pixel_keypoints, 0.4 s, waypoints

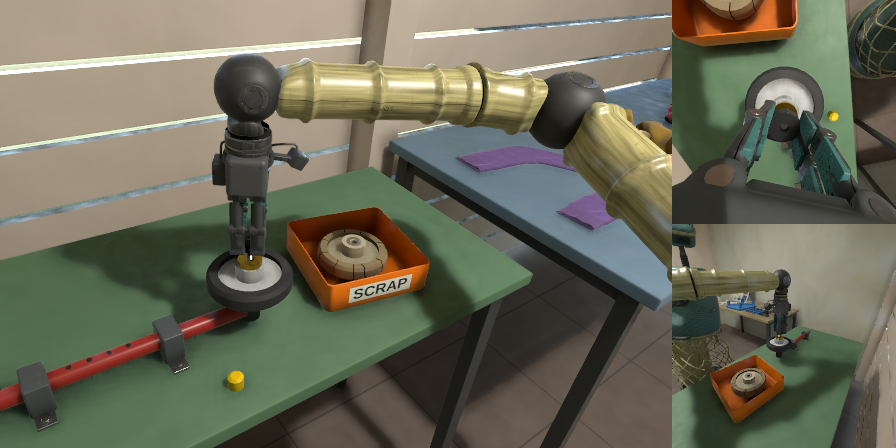R -134 18 778, -9 83 55, 6 55 -83, 33. Camera 628, 9 -83 -54

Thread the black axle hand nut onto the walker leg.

R413426511414521493412534527
